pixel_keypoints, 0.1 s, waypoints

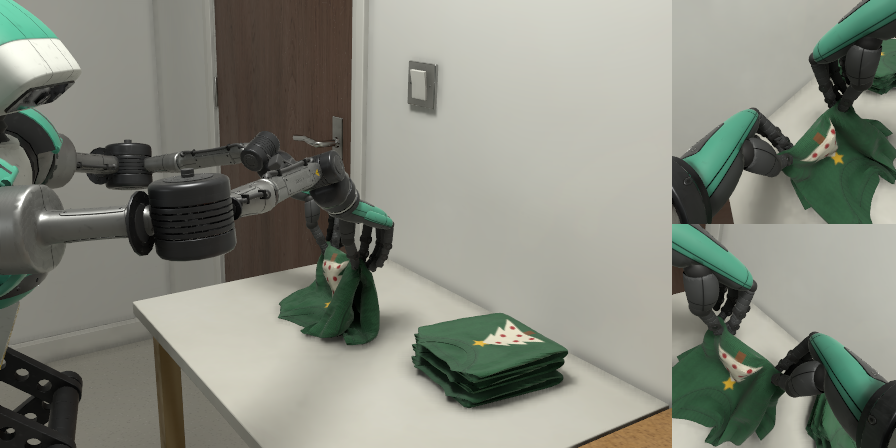R 45 64 1349, 1 91 40, 76 -27 59, 0, tips 20 37 125, 21 54 127, 3 51 125, -13 47 122, -28 49 110. L -8 42 1455, 14 98 11, -98 16 -14, 2, tips 11 -34 125, 21 -50 126, 5 -53 127, -13 -49 123, -28 -49 109. Base. Camera 593, 1 -95 -30

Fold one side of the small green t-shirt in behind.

R539486510533579515542573514t500539480i497475488m502492495r500500500l500500500 L502454511503549512512547512t508462481i497522489m500512494r501502499l500500500 B500500500
